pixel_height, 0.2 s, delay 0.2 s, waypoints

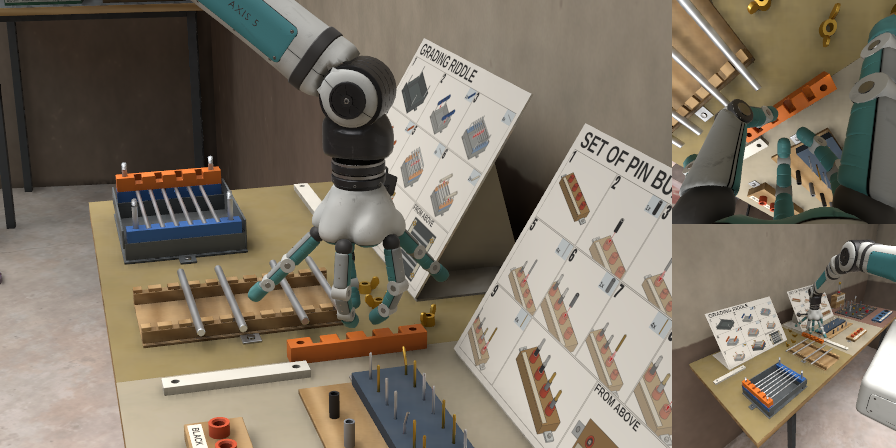R 21 517 1187, 0 100 1, 25 1 -97, 33, tips 0 -25 147, 112 -37 130, 15 20 146, -14 20 147, -113 -37 129. Base. Camera 578, 0 33 94, 100 1 0

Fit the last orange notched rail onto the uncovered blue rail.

R358308056500500500499t500500500i500500500m500500500r500500500l500500500 B500501500
